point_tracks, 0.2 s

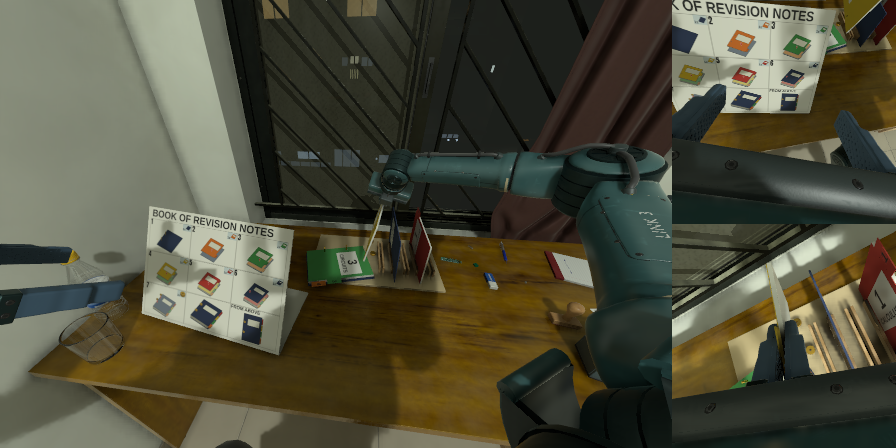R 150 -73 699, 4 26 97, 94 32 -12, 5. L -304 57 265, 31 13 94, 90 28 -34, 110. Base. Camera 1306, 0 -84 -55
0: (390.7, 183.3, 0.583)
1: (379.2, 198.5, 0.701)
2: (386.8, 200.9, 0.698)
10: (-167.3, 282.6, 0.152)
11: (108.9, 292.1, 0.243)
12: (52.5, 252.8, 0.287)
base: (0.000, 0.000, 0.000)

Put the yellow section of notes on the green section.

0: (388.6, 187.5, 0.570)
1: (377.9, 199.1, 0.689)
2: (384.0, 202.0, 0.686)
10: (-168.1, 282.5, 0.152)
11: (108.7, 291.9, 0.243)
12: (52.3, 252.7, 0.287)
